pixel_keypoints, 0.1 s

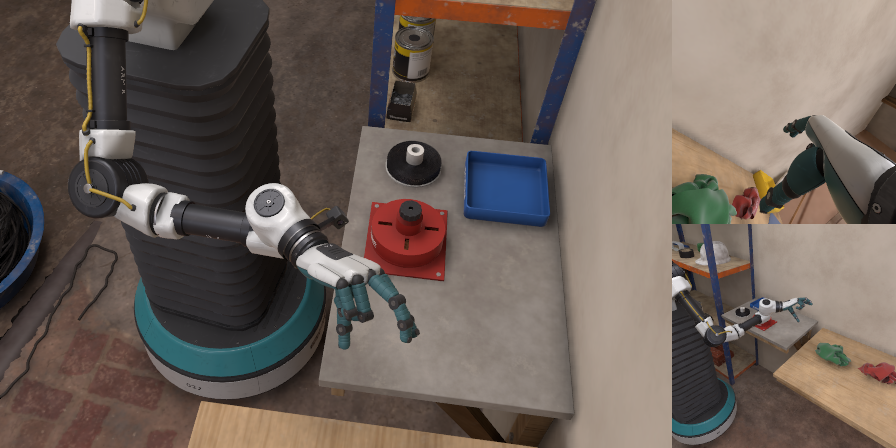R 51 146 903, 29 96 -4, 67 -23 -70, 96, tips 15 -12 123, 23 106 124, 6 106 125, -10 40 66, -21 39 60. Base. Camera 1884, 1 -64 -77

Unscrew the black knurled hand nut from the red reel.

R510536506509660530556671512t500500500i499500500m499500500r500500500l500500500
